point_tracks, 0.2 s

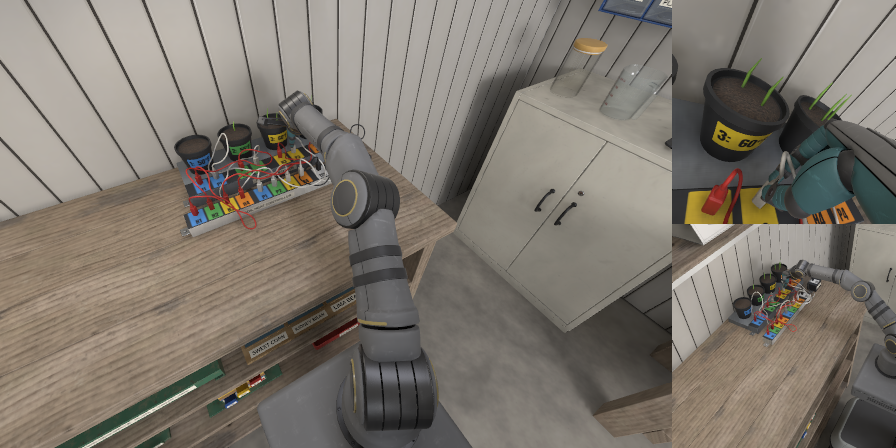R -124 -240 869, -22 53 82, 16 -81 57, 0, tips 13 29 104, 14 44 105, 6 37 54. Base. Head -30 49. Camera 569, 0 -66 -75
0: (297.2, 105.6, 0.771)
1: (291.4, 142.9, 0.863)
2: (293.1, 138.5, 0.874)
3: (0.013, 0.029, 0.104)
4: (0.014, 0.044, 0.105)
5: (0.006, 0.037, 0.054)
base: (0.000, 0.000, 0.000)
head: (-0.532, 0.849)

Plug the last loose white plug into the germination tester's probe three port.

0: (297.6, 110.7, 0.781)
1: (292.0, 147.1, 0.874)
2: (293.6, 142.6, 0.885)
3: (0.014, 0.037, 0.102)
4: (0.015, 0.037, 0.103)
